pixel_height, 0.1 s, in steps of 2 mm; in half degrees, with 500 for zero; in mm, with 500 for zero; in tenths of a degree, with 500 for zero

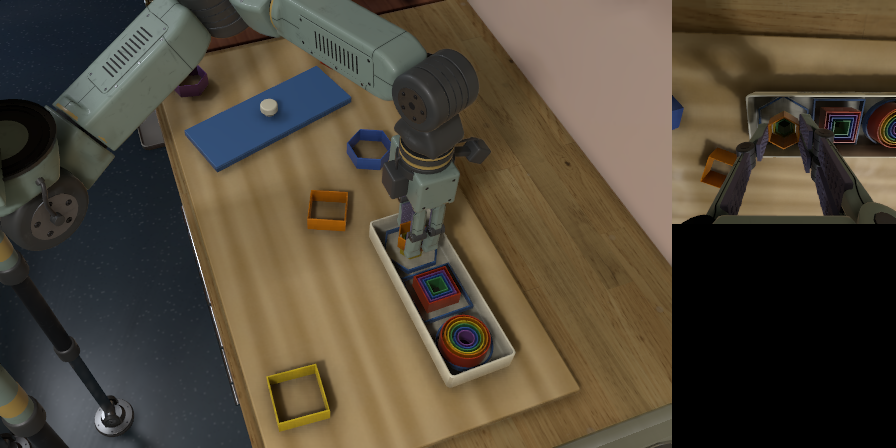R 108 753 558, 0 100 0, 36 0 -93, 37. Base. Camera 1727, 0 80 60, 100 -1 0

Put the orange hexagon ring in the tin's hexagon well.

R412234481500500500496 B500500500
